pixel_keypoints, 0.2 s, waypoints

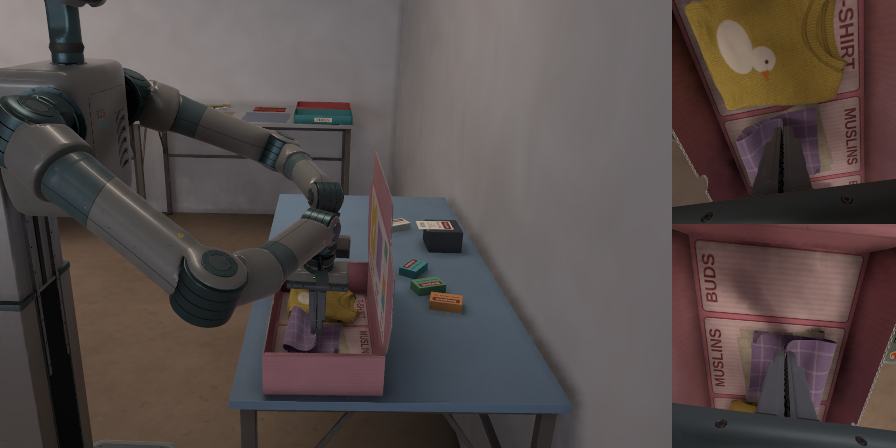R -43 231 1332, -4 86 50, -100 -6 3, 2. L -39 190 1446, -6 98 18, 100 6 -2, 2. Base. Camera 752, 3 -94 -34

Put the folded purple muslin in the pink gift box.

R490599505490663505483662505 L495554505493625505487624504 B500500500
